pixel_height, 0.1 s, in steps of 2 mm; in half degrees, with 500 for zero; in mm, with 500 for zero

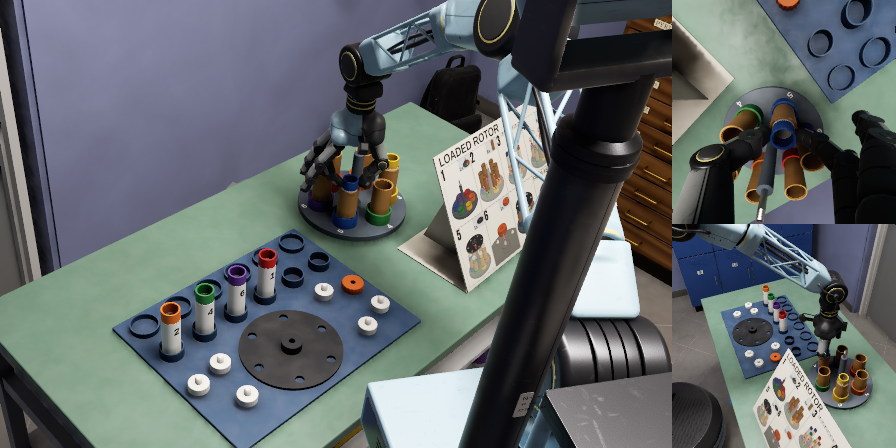R 136 1006 1423, 0 100 1, -100 1 -5, 29, tips 0 -28 176, 30 97 176, 0 24 178, -30 97 176. Camera 2007, 6 62 78, 99 -10 0

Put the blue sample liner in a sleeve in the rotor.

R350175503500500500501t500500500i500500500m500500499r500501500
